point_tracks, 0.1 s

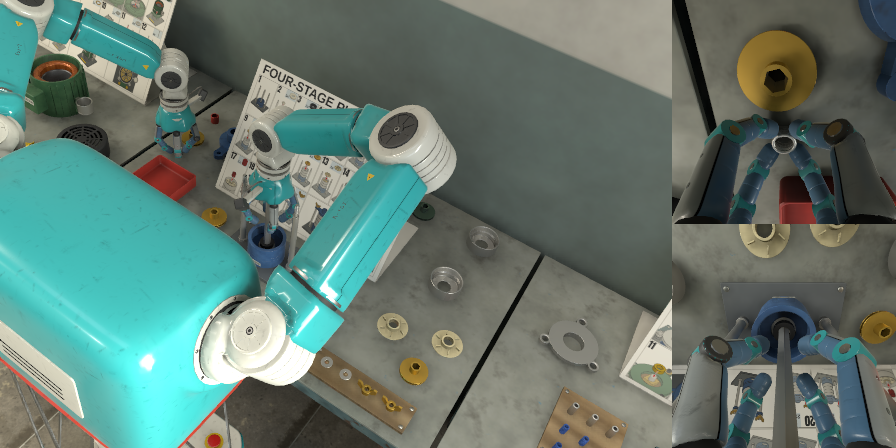R -128 -12 1192, -14 66 73, -20 -74 64, 38, tips 0 -26 123, 25 0 123, 0 25 123, -25 0 123. L -365 -174 1440, -13 67 73, 97 -6 22, 18, tips 0 15 123, 16 0 122, 0 -16 122, -16 0 123. Base. Camera 1004, 13 -67 -74
0: (271.7, 171.2, 1.104)
1: (269.9, 228.0, 1.173)
2: (265.9, 205.8, 1.210)
3: (0.000, -0.026, 0.123)
4: (0.025, 0.000, 0.123)
5: (0.000, 0.025, 0.123)
6: (-0.025, 0.000, 0.123)
10: (173.8, 105.8, 1.352)
11: (185.4, 147.4, 1.445)
12: (168.6, 147.9, 1.436)
13: (0.000, 0.015, 0.123)
14: (0.016, 0.000, 0.122)
15: (0.000, -0.016, 0.122)
16: (-0.016, 0.000, 0.123)
base: (0.000, 0.000, 0.000)

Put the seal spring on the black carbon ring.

0: (271.9, 168.1, 1.098)
1: (270.1, 225.3, 1.168)
2: (266.0, 203.2, 1.204)
3: (0.000, -0.025, 0.123)
10: (174.6, 104.3, 1.346)
11: (182.8, 146.3, 1.436)
12: (172.7, 146.6, 1.431)
13: (0.000, 0.012, 0.122)
14: (0.012, 0.000, 0.121)
15: (0.000, -0.012, 0.121)
16: (-0.011, 0.000, 0.121)
